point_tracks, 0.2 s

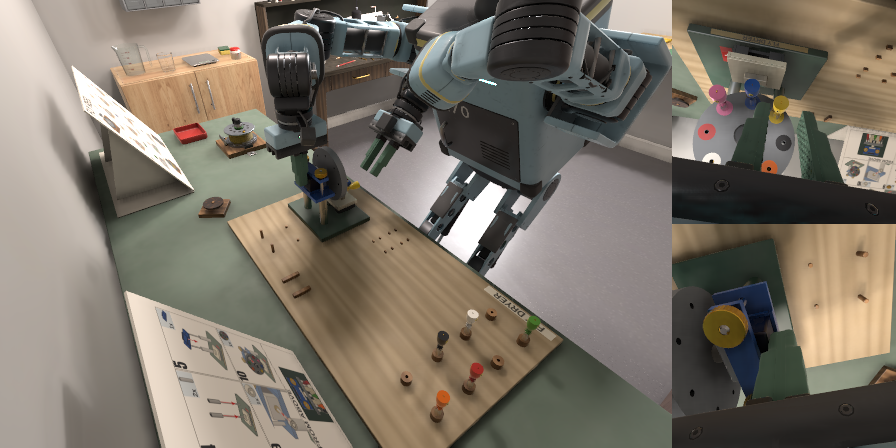R -73 -94 722, 3 77 64, -83 38 -42, 0. L 79 -127 775, -54 83 17, 54 49 -68, 25. Base. Camera 522, -3 -77 -64
0: (294.4, 123.5, 0.645)
1: (304.4, 176.5, 0.726)
2: (296.1, 179.6, 0.718)
10: (400.2, 119.8, 0.755)
11: (376.2, 170.4, 0.759)
12: (363.9, 162.8, 0.790)
base: (0.000, 0.000, 0.000)

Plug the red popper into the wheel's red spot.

0: (294.5, 123.2, 0.645)
1: (304.5, 176.3, 0.726)
2: (296.3, 179.3, 0.718)
10: (404.2, 113.4, 0.735)
11: (383.0, 167.0, 0.742)
12: (370.6, 160.4, 0.776)
